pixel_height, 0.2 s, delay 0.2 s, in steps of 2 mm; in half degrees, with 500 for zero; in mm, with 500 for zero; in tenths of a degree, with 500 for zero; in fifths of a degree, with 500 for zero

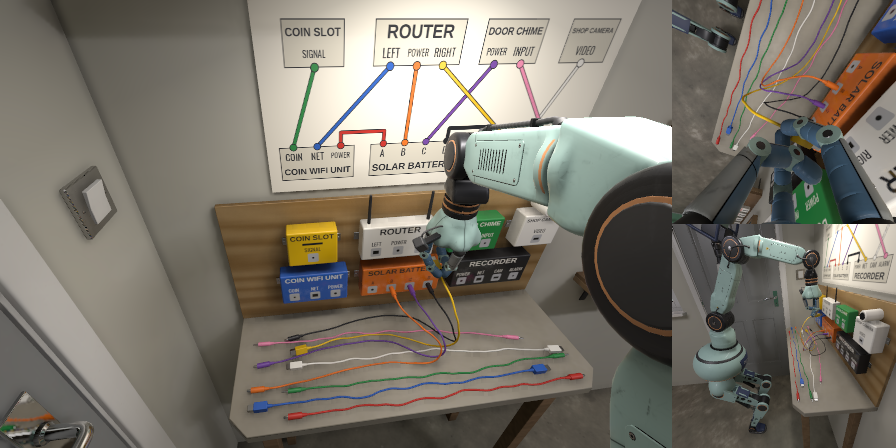R 216 429 457, 0 100 2, -7 -2 100, 11, tips 0 28 101, 6 1 144, -6 1 144. Base. Head -8 34. Camera 1428, 0 56 83, 100 0 0

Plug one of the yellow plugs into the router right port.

R431262501500495501504t500499498i483500491m516498491 B500500500 E500501
